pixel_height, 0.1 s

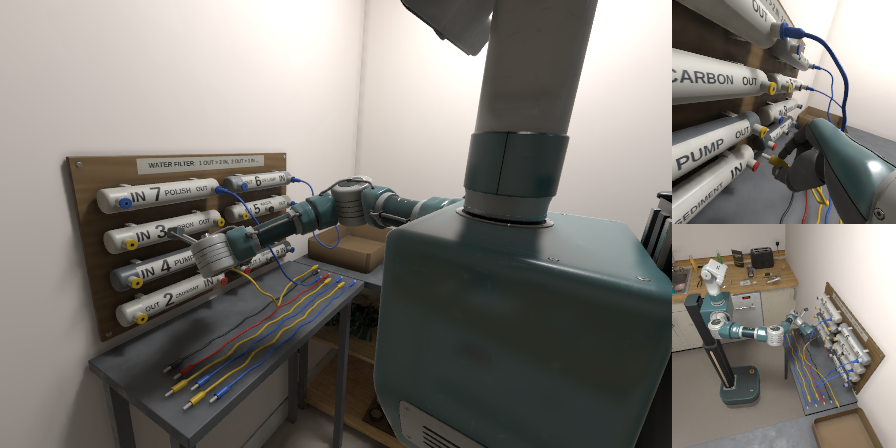R -274 335 750, -32 80 51, 30 -43 85, 1, tips 16 35 125, 16 60 125, 7 44 67, -10 42 59, -21 41 54. Base. Camera 505, 1 27 96, 100 -5 0

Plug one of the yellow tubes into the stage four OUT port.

R233259179505509504499t499504499i501495499m500500500r500500499l500500500 B500500500
